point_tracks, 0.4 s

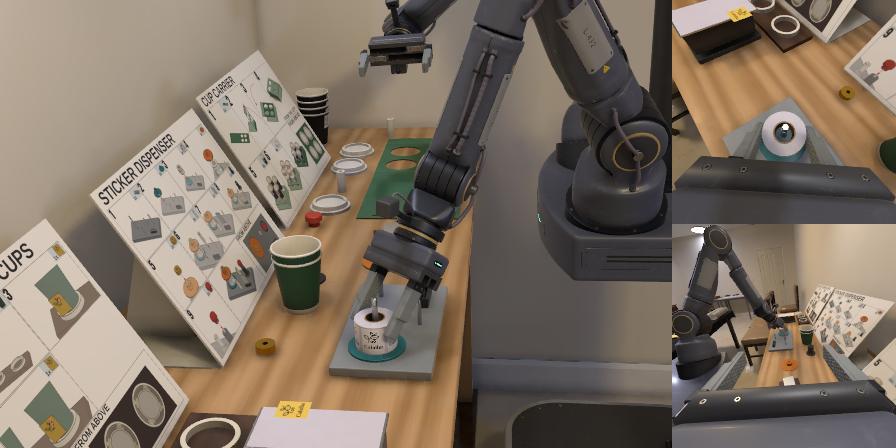R 111 -300 1644, -14 53 -84, -98 3 19, 110. L 55 136 1186, -43 90 -7, -63 -25 73, 57. Base. Camera 1444, -7 -92 -39
0: (397.8, 44.5, 1.744)
1: (426.5, 64.5, 1.632)
2: (359.2, 69.0, 1.657)
10: (412.2, 243.0, 1.194)
11: (356.8, 311.8, 1.214)
12: (394.1, 330.6, 1.158)
base: (0.000, 0.000, 0.000)

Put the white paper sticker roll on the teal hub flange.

0: (397.8, 44.6, 1.744)
1: (426.6, 64.5, 1.632)
2: (359.3, 69.0, 1.656)
10: (412.5, 242.9, 1.194)
11: (353.6, 309.8, 1.220)
12: (398.1, 332.5, 1.152)
